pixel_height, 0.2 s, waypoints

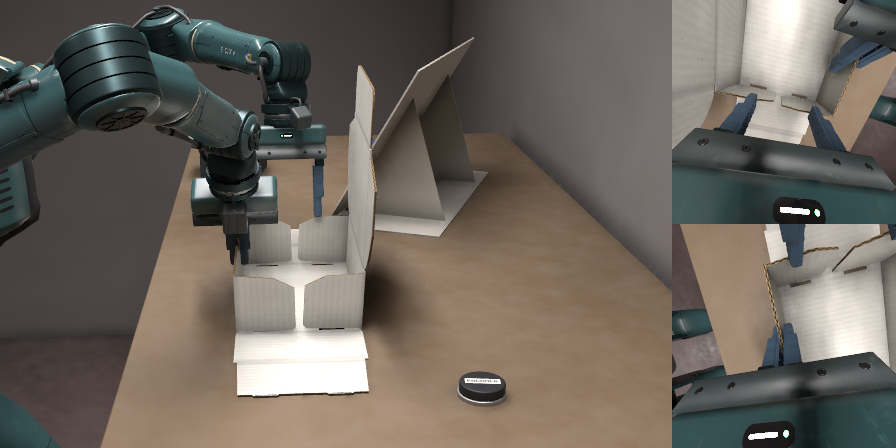R -133 453 1254, -1 92 40, 100 -2 6, 3. L -69 413 1333, 2 98 -19, -100 1 -7, 73. Base. Camera 500, 0 31 95, 100 0 0

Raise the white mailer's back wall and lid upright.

R238258039500500502527 L286219071501500501501 B500500500
